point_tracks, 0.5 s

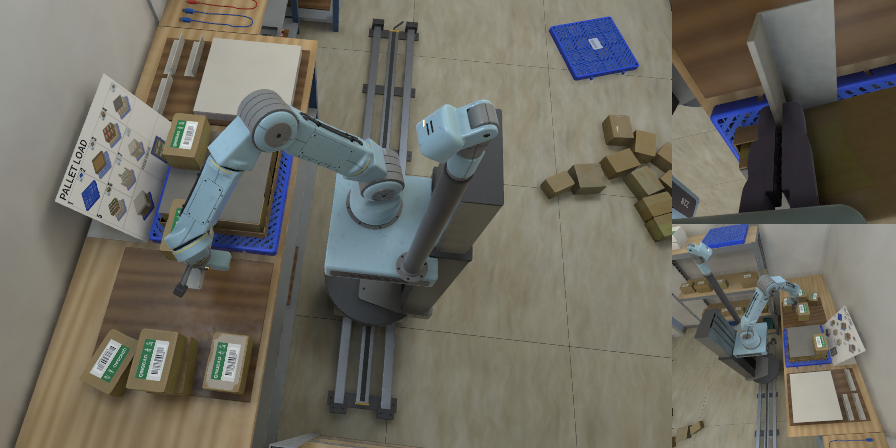R -344 108 1236, -9 37 92, -99 -14 -4, 2. Base. Camera 1391, 0 -39 -92
0: (193.4, 249.9, 1.126)
1: (206.1, 265.5, 1.237)
2: (197.6, 264.4, 1.236)
base: (0.000, 0.000, 0.000)

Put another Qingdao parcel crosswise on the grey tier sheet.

0: (175.1, 199.3, 1.147)
1: (188.4, 218.6, 1.259)
2: (180.8, 217.5, 1.258)
